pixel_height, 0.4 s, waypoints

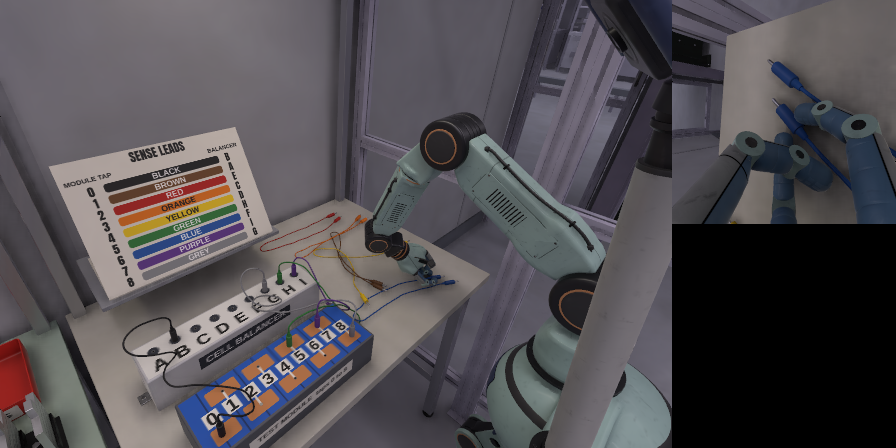R 318 719 850, 75 64 14, -63 77 -12, 29, tips 0 29 102, 17 9 147, -17 9 146. Base. Camera 742, 2 54 84, 100 -3 0

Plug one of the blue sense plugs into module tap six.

R432274016500499501502t500500499i500505501m500503503
